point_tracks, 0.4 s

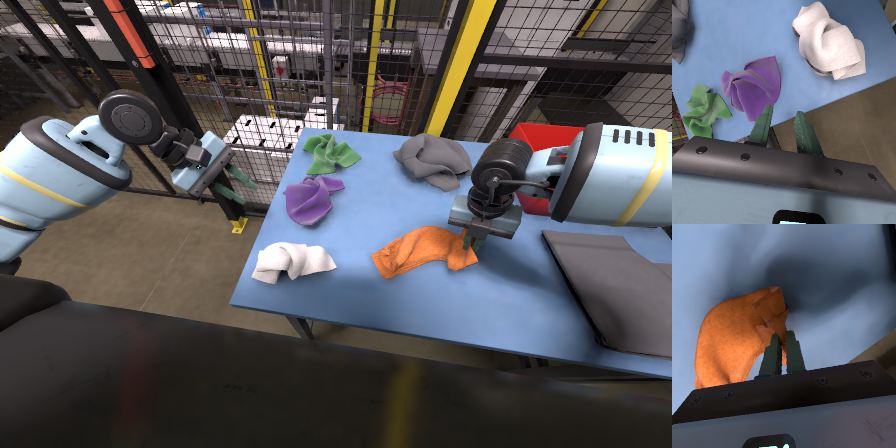R 307 48 508, 21 66 72, 83 27 -49, 8. L -200 -71 493, 51 43 75, -65 76 0, 31. Base. Head 8 54. Camera 502, 0 -58 -81
0: (485.0, 206.0, 0.422)
1: (463.6, 242.1, 0.515)
2: (477.4, 245.9, 0.502)
10: (190.4, 154.9, 0.403)
11: (236.8, 199.6, 0.493)
12: (251.7, 182.1, 0.493)
base: (0.000, 0.000, 0.000)
head: (0.148, 0.951)

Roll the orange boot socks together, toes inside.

0: (465.3, 202.3, 0.429)
1: (458.9, 239.9, 0.514)
2: (473.0, 241.3, 0.499)
10: (190.3, 155.0, 0.403)
11: (236.7, 199.8, 0.493)
12: (251.7, 182.2, 0.493)
head: (0.145, 0.951)
